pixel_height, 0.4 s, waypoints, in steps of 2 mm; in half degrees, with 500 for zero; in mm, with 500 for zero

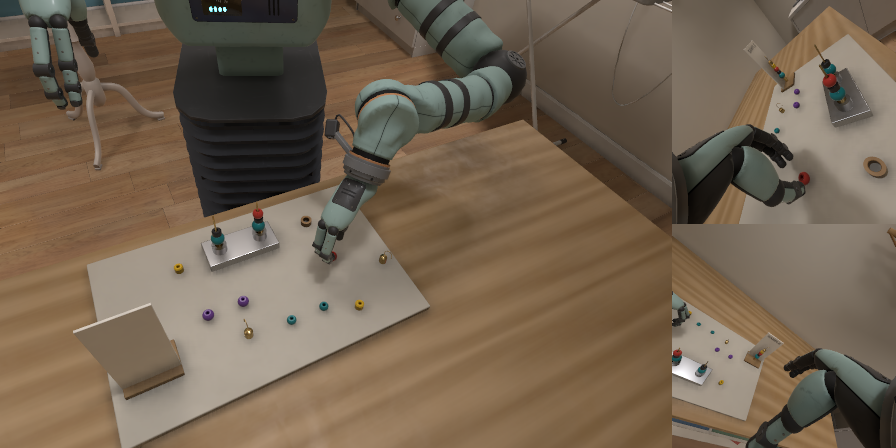R -260 266 429, 0 100 0, 13 0 -99, 81, tips 13 -10 103, 18 89 104, 3 90 105. L 35 502 389, 0 100 0, 46 0 89, 28, tips 13 -20 105, 20 -59 105, 5 -60 105. Camera 1401, 6 76 65, 100 -8 0

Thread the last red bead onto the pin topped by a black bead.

R080071567 L331252438500500500492t500493500i500503500m500503500
